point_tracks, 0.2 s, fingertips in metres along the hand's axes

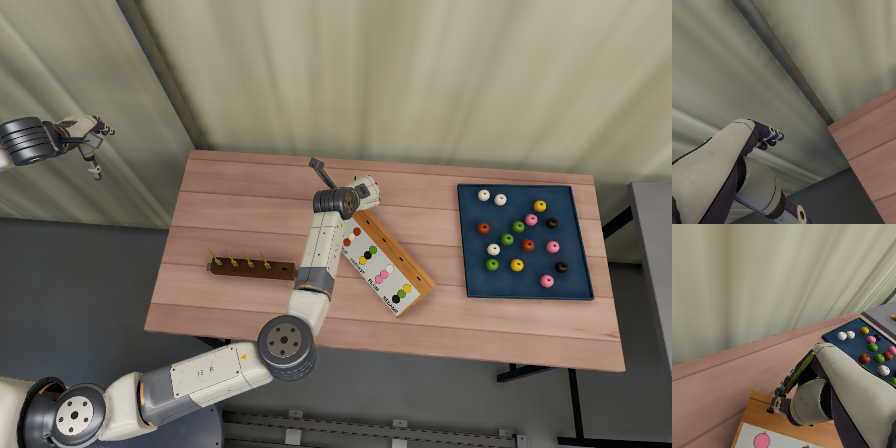R 50 -77 1174, -14 14 98, 85 -49 19, 0, tips 15 37 125, 17 52 126, 6 44 68, -10 41 60, -22 40 55. L -523 -160 1009, 2 41 91, 0 91 -41, 96, tips 15 12 123, 21 -106 124, 4 -106 125, -13 -107 122, -28 -104 102. Base. Camera 1151, -2 -41 -91
0: (363.1, 182.8, 1.056)
1: (350.9, 195.2, 1.172)
2: (357.3, 191.6, 1.175)
3 thumb: (0.015, 0.037, 0.125)
4 index: (0.017, 0.052, 0.126)
5 middle: (0.006, 0.044, 0.068)
6 ring: (-0.010, 0.041, 0.060)
7 little: (-0.022, 0.040, 0.055)
10: (72.1, 118.2, 0.899)
11: (96.1, 173.9, 0.985)
12: (107.0, 130.1, 1.032)
13 thumb: (0.015, 0.012, 0.123)
14 index: (0.021, -0.106, 0.124)
15 middle: (0.004, -0.106, 0.125)
16 ring: (-0.013, -0.107, 0.122)
17 little: (-0.028, -0.104, 0.102)
base: (0.000, 0.000, 0.000)

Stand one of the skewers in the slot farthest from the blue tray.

0: (363.0, 184.5, 1.063)
1: (350.8, 196.7, 1.179)
2: (357.3, 193.0, 1.183)
3 thumb: (0.017, 0.045, 0.123)
4 index: (0.017, 0.046, 0.124)
6 ring: (-0.011, 0.041, 0.060)
7 little: (-0.021, 0.040, 0.055)
10: (72.3, 118.1, 0.899)
11: (96.2, 173.8, 0.985)
12: (107.1, 129.9, 1.032)
